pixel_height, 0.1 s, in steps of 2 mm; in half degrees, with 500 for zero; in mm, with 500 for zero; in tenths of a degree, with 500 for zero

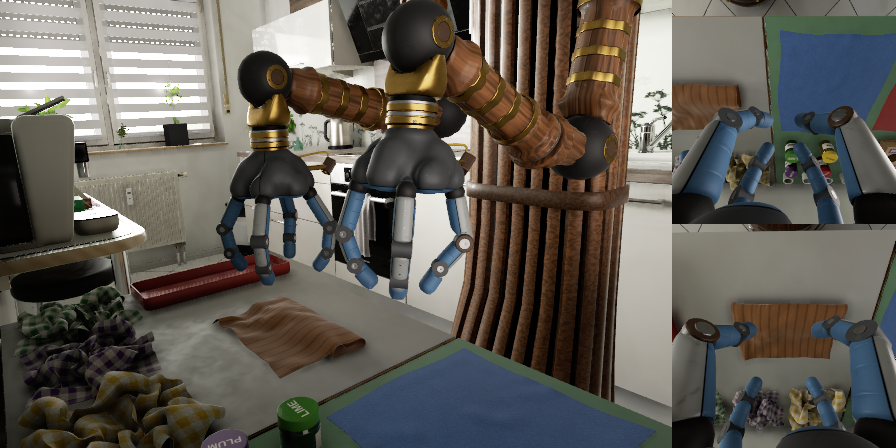R -104 215 715, 0 100 0, -15 0 -99, 109, tips 0 -64 179, 64 0 179, 0 65 179, -64 0 179. L 67 191 538, -11 99 -8, 98 10 -15, 50, tips 0 35 179, 34 0 179, 0 -35 179, -35 0 179. Base. Camera 1100, -1 22 98, 100 5 0

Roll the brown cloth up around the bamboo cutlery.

R282260442500500500501t500499500i500500500m500500500r500500500 L404276454499500499499t500500500i500500500m500500500r500500500 B500500500
